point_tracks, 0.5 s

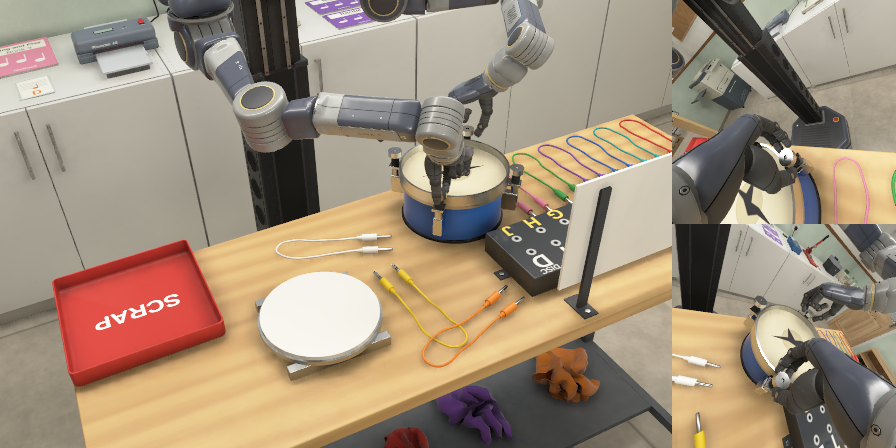R 190 -59 1277, 6 80 60, 27 -59 76, 19, tips 16 31 124, 25 63 126, 5 65 125, -10 42 56, -22 42 51. L 277 -201 1457, 6 80 60, 86 27 -44, 30, tips 15 -24 124, 24 -69 125, 6 -69 125, -10 -40 66, -21 -39 60. Base. Camera 866, -6 -80 -60
0: (439.6, 134.4, 1.204)
1: (436.3, 197.2, 1.262)
2: (439.6, 185.5, 1.291)
3: (0.016, 0.031, 0.124)
4: (0.025, 0.063, 0.126)
5: (0.005, 0.065, 0.125)
6: (-0.010, 0.042, 0.056)
7: (-0.022, 0.042, 0.051)
10: (470.4, 74.5, 1.384)
11: (478.0, 129.8, 1.446)
12: (455.8, 124.8, 1.467)
13: (0.015, -0.024, 0.124)
14: (0.024, -0.069, 0.125)
15: (0.006, -0.069, 0.125)
16: (-0.010, -0.040, 0.066)
17: (-0.021, -0.039, 0.060)
base: (0.000, 0.000, 0.000)

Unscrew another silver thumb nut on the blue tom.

0: (440.0, 134.3, 1.204)
1: (436.6, 195.0, 1.266)
2: (439.4, 187.5, 1.285)
3: (0.015, 0.031, 0.124)
4: (0.025, 0.062, 0.125)
5: (0.005, 0.064, 0.125)
6: (-0.011, 0.042, 0.056)
10: (470.4, 74.1, 1.384)
11: (473.6, 128.3, 1.450)
12: (459.9, 125.6, 1.462)
13: (0.015, -0.035, 0.124)
14: (0.024, -0.058, 0.125)
15: (0.007, -0.057, 0.125)
